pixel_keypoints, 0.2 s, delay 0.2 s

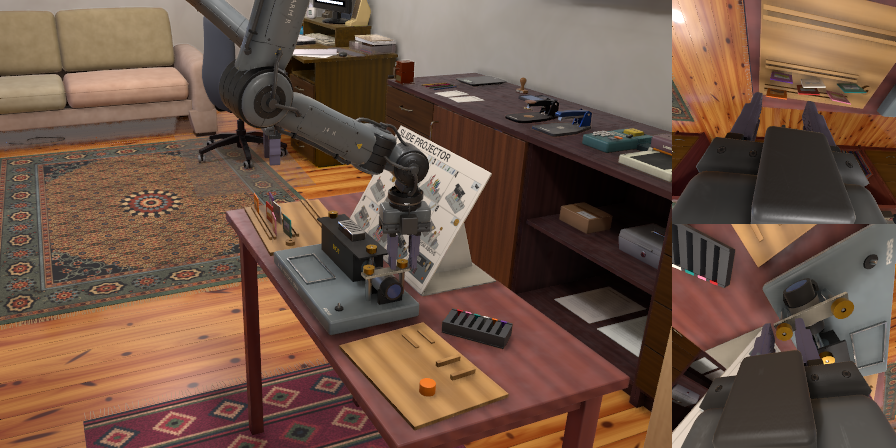R 136 76 1387, 0 92 39, -99 4 -12, 32. L -173 -181 1834, -1 92 39, 29 37 -88, 59. Base. Camera 718, 1 -92 -39

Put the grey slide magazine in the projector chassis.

R568464497586545499544549495 B500500500
